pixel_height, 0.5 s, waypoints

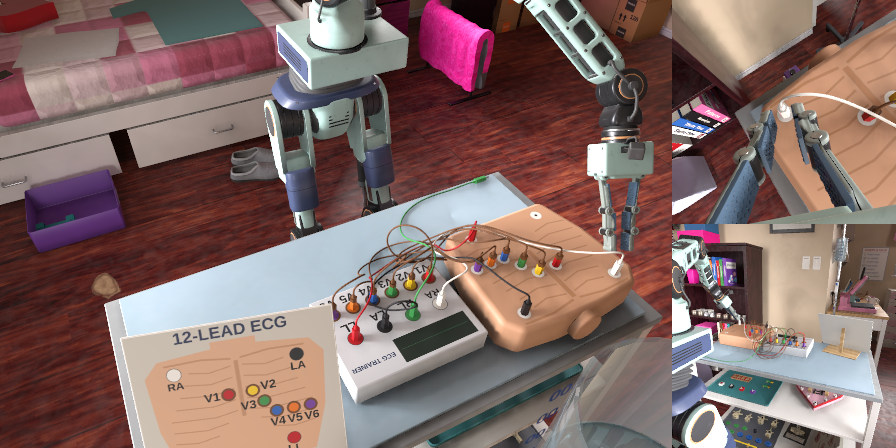R 534 714 702, 4 79 -61, -99 -2 -10, 21. Base. Camera 860, 0 69 72, 100 0 0

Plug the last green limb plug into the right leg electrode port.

R597200193526518485500 B500500500
